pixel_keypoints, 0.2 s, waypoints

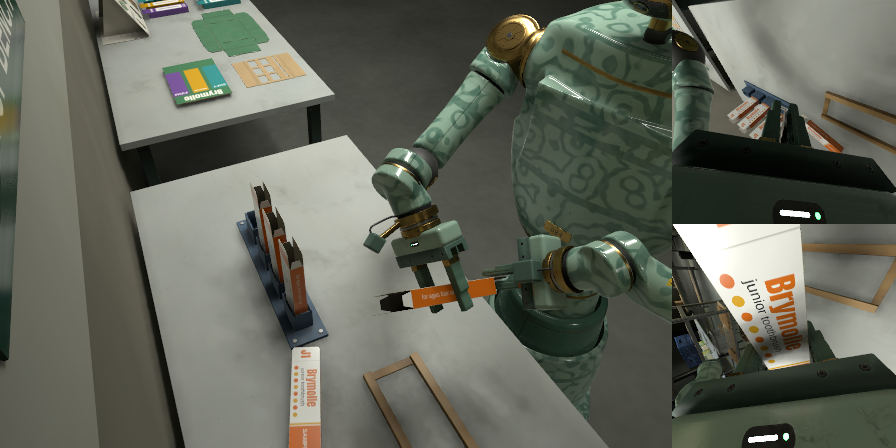R 177 123 769, 36 93 2, -54 20 82, 52. L 266 94 843, -54 19 82, 0 97 -22, 11. Base. Camera 847, -2 -73 -68

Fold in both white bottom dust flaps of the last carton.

R584509500628614503597618498 L717568502655593502654566502 B500500500
